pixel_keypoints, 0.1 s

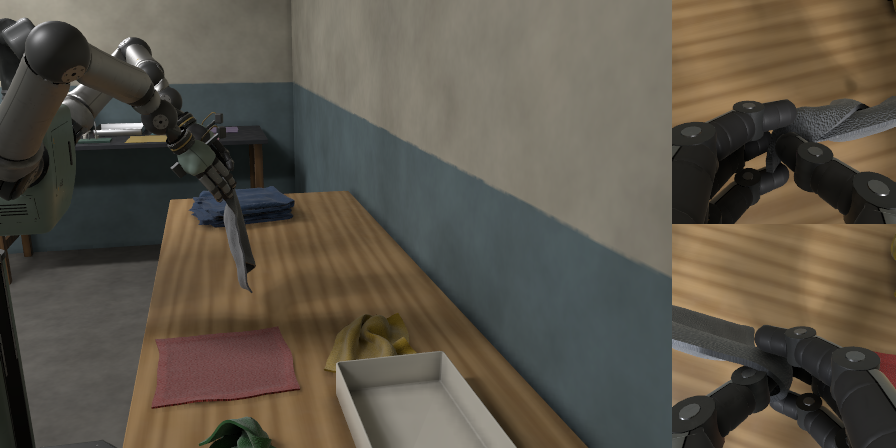R -263 -78 1485, 52 66 54, 52 25 -82, 0, tips 0 -8 145, 23 -7 143, 0 8 149, -23 -4 143. L -305 -143 1691, 61 78 15, -15 29 -95, 1, tips 0 4 142, 23 -2 143, 0 -15 148, -23 -2 144. Base. Camera 674, 0 -96 -29

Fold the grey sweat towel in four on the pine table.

R357395500t500517491i500500500m500485494r500499499 L359366499386420502388419498t500493496i500499500m500512496r500500500 B500500500
